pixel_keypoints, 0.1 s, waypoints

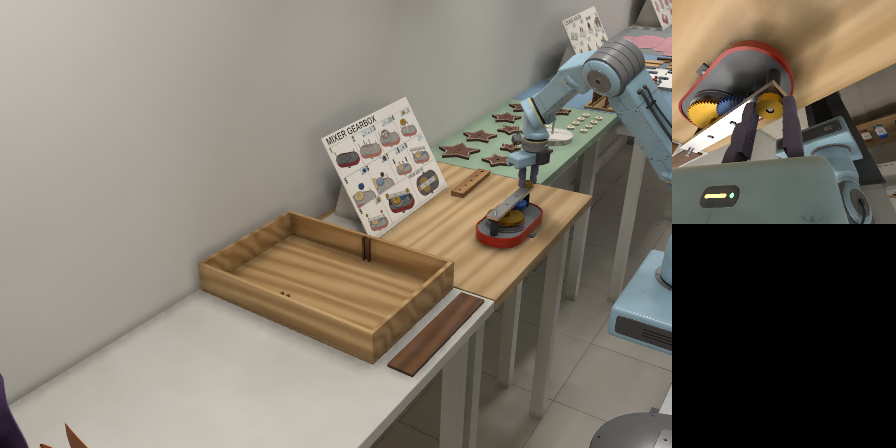R 532 -120 1829, 4 89 45, 87 -25 42, 29. Base. Camera 1702, -4 -89 -46

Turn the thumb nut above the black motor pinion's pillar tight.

R697371498687436501700432495 B500501500
